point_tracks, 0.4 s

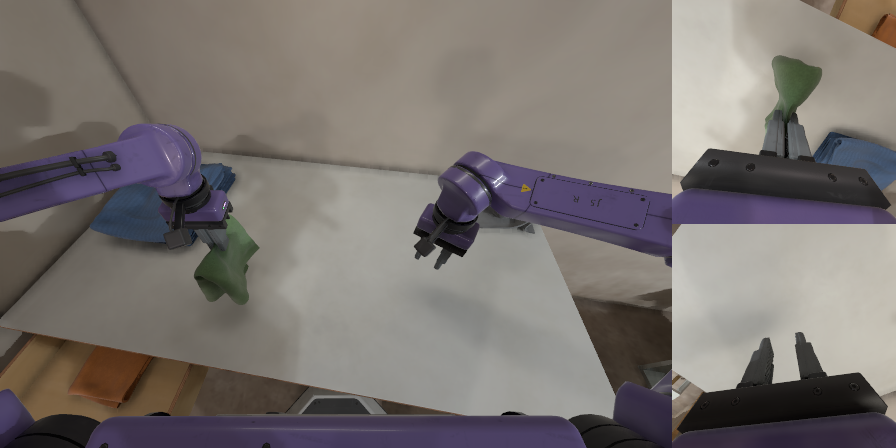R 201 70 535, 0 62 78, -83 -44 35, 33. L -236 37 502, 0 63 78, -100 0 -1, 8. Base. Head 0 52. Camera 1426, 0 -62 -78
0: (448.9, 220.3, 0.441)
1: (440.8, 261.7, 0.526)
2: (417.2, 249.7, 0.545)
10: (190.9, 199.4, 0.409)
11: (210.6, 241.3, 0.502)
12: (224.5, 241.2, 0.502)
base: (0.000, 0.000, 0.000)
head: (-0.001, 0.901)

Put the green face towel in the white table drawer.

0: (449.3, 220.4, 0.441)
1: (441.0, 261.8, 0.526)
2: (417.4, 249.8, 0.544)
10: (191.4, 199.4, 0.408)
11: (211.8, 241.3, 0.502)
12: (224.0, 241.2, 0.502)
base: (0.000, 0.000, 0.222)
head: (0.000, 0.901)
